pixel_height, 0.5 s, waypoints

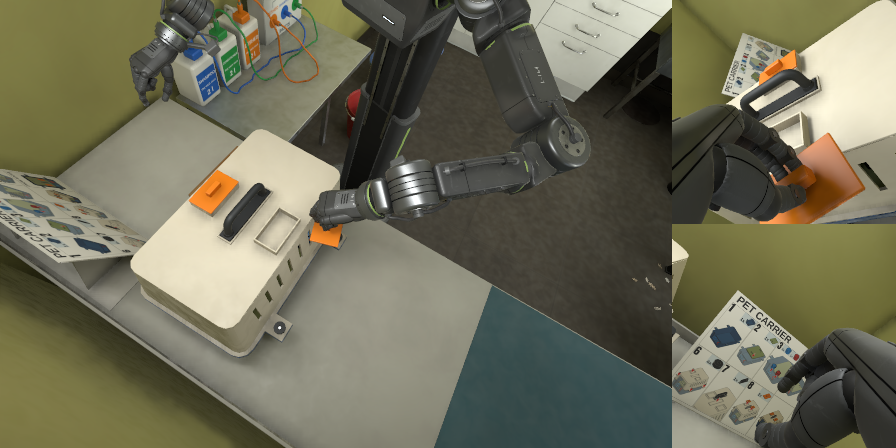R -322 557 558, -20 95 -24, -61 -31 -73, 18, tips 12 18 105, 12 61 105, 6 37 62, -8 34 55, -18 33 50. L 59 563 293, -6 100 1, 99 6 -14, 8, tips 12 -30 105, 21 -49 106, 5 -50 105, -9 -36 47, -18 -35 43. Base. Camera 903, 11 89 45, 99 -12 0

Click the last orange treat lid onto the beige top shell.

R154098345500500499500t500499500i500500500m500500499r500500499l500500500 L276219338499542500492t501487496i499507498m499504498r500500500l500500500 B500500500
